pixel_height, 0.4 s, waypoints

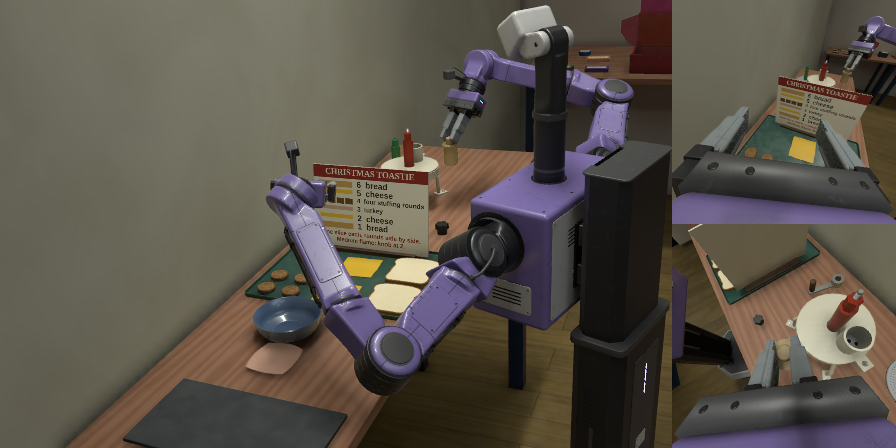R 234 647 1937, -49 74 -46, -68 0 73, 20. L -114 579 1492, 7 27 96, 99 13 -10, 94. Base. Camera 844, -4 41 91, 100 9 0

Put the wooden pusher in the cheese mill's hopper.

R421114241500500500480 L306186265
